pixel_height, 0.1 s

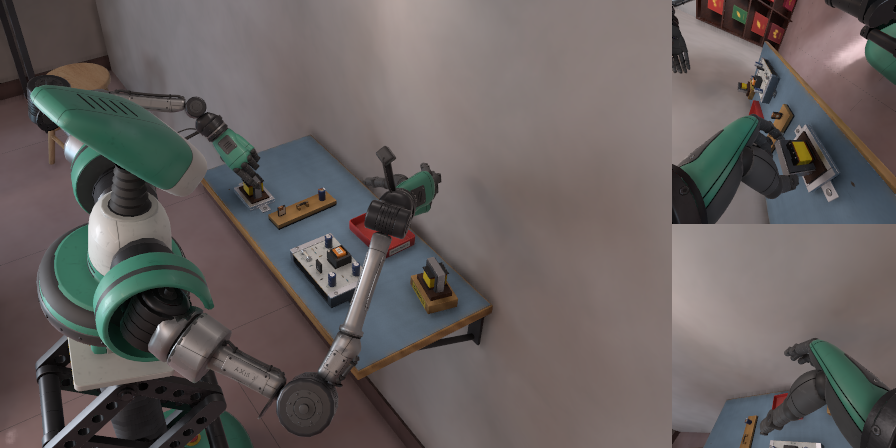R 106 868 1174, -33 39 86, 94 3 35, 96, tips 15 -12 123, 21 106 124, 4 106 125, -13 107 122, -28 104 102. L -232 1142 1540, 40 88 26, -52 -2 85, 33, tips 13 -15 124, 15 -82 125, 6 -45 63, -10 -43 56, -22 -42 50. Base. Camera 1205, -1 64 77, 100 1 0

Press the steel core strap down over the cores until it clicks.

R397175336 L249178060500500500486t501480496i501521497m500500500r500500500l500500500 B500500500
